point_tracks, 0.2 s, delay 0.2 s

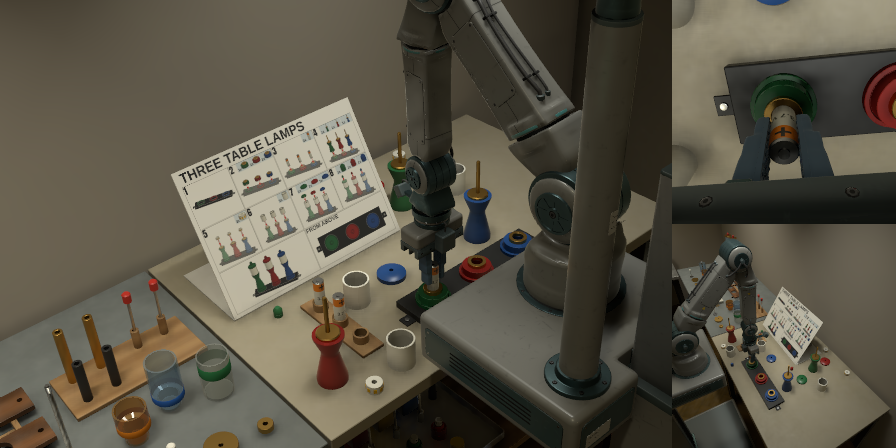R 179 92 1662, 8 82 57, 79 -40 47, 20. Base. Camera 1899, -7 -82 -57
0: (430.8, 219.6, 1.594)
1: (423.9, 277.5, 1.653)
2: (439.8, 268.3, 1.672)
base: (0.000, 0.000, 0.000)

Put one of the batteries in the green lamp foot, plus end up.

0: (431.4, 225.2, 1.600)
1: (420.8, 284.2, 1.656)
2: (442.6, 271.6, 1.682)
